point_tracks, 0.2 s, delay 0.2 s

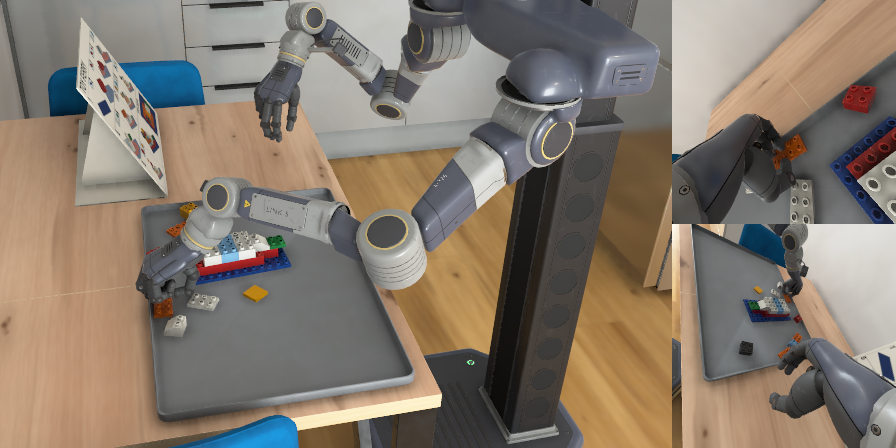R -112 -198 1720, -2 84 54, -51 46 -73, 36, tips 15 21 124, 23 73 126, 6 72 126, -10 40 66, -21 39 60. L -291 133 1426, -2 84 54, 98 -9 18, 5, tips 18 -33 106, 18 -62 107, 6 -43 74, -10 -40 66, -21 -39 60. Base. Camera 907, 2 -84 -54
0: (280.8, 75.6, 1.655)
1: (289.1, 124.1, 1.741)
2: (274.0, 134.1, 1.699)
3: (0.015, 0.021, 0.124)
4: (0.023, 0.073, 0.126)
5: (0.006, 0.072, 0.126)
6: (-0.010, 0.040, 0.066)
7: (-0.021, 0.039, 0.060)
10: (161.9, 242.1, 1.361)
11: (175.6, 298.2, 1.429)
12: (161.2, 299.7, 1.424)
13: (0.018, -0.033, 0.106)
14: (0.018, -0.062, 0.107)
15: (0.006, -0.043, 0.074)
16: (-0.010, -0.040, 0.066)
17: (-0.021, -0.039, 0.060)
base: (0.000, 0.000, 0.000)

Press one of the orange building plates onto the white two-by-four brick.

0: (281.0, 75.5, 1.655)
1: (289.1, 124.1, 1.741)
2: (274.2, 134.0, 1.699)
6: (-0.010, 0.040, 0.065)
10: (163.9, 246.6, 1.370)
11: (177.4, 302.1, 1.437)
12: (163.2, 303.7, 1.432)
13: (0.018, -0.032, 0.106)
17: (-0.021, -0.040, 0.059)
